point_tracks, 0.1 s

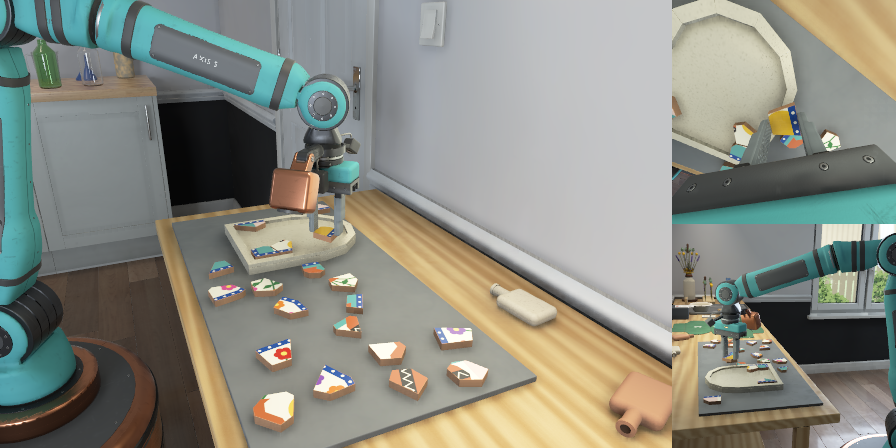R -18 4 923, 1 93 38, 93 13 -34, 38. Camera 1204, 0 -93 -38
0: (324.2, 161.3, 0.878)
1: (310.6, 223.1, 0.933)
2: (339.9, 227.3, 0.913)

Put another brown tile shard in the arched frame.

0: (309.7, 161.6, 0.883)
1: (301.9, 221.3, 0.947)
2: (320.7, 229.3, 0.910)
